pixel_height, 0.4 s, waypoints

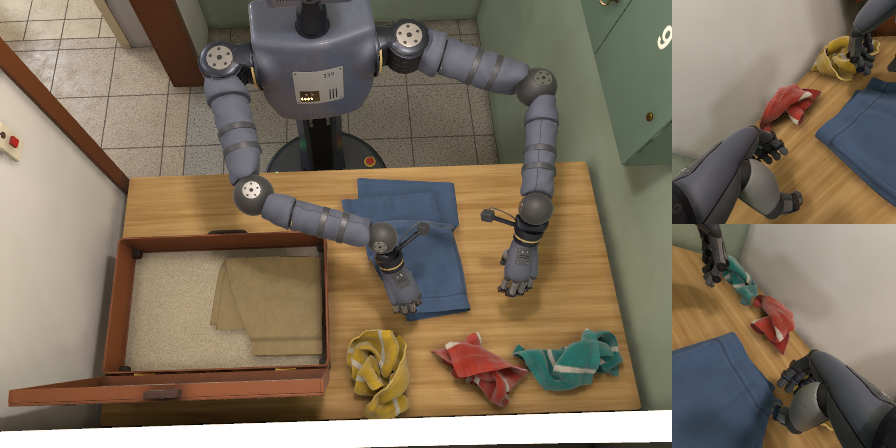R 154 1314 299, 6 100 -2, 46 -5 -89, 22, tips 15 29 124, 21 65 125, 4 65 125, -13 66 122, -28 68 109. L 399 1290 344, 0 100 0, 13 0 99, 54, tips 15 -12 124, 21 -81 125, 4 -82 125, -12 -82 121, -28 -84 109. Base. Camera 1402, -2 94 35, 100 2 0

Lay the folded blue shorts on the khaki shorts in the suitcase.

R391295088501507500499t500500500i500500500m500501500r500500500l500500500 L489280112500506500501t500500500i500500500m500500499r500500500l500500500 B512500539
